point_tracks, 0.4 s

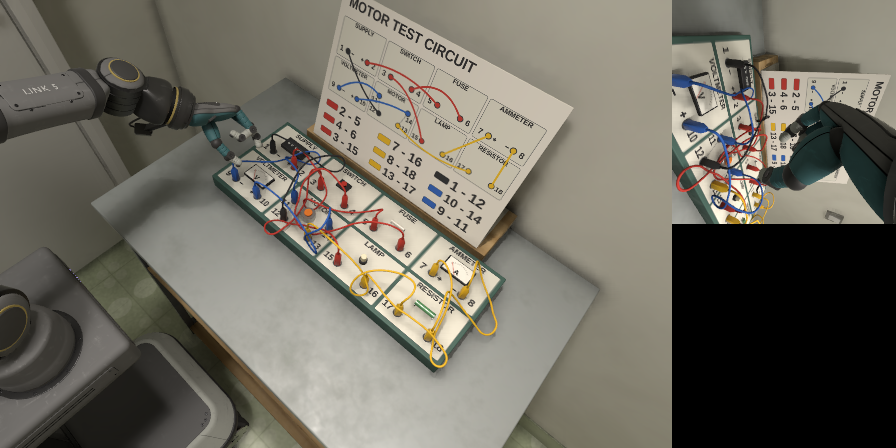R -154 -126 752, 54 74 40, 60 -67 44, 24, tips 13 14 105, 13 65 105, 5 36 63. Base. Camera 744, 4 -54 -84
0: (199.9, 89.9, 0.704)
1: (236.9, 157.7, 0.743)
2: (254.6, 142.5, 0.762)
3: (0.013, 0.014, 0.105)
4: (0.013, 0.065, 0.105)
5: (0.005, 0.036, 0.063)
base: (0.000, 0.000, 0.000)

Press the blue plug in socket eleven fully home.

0: (179.7, 94.7, 0.663)
1: (214.1, 167.8, 0.712)
2: (234.3, 151.2, 0.733)
3: (0.013, 0.012, 0.105)
4: (0.013, 0.066, 0.105)
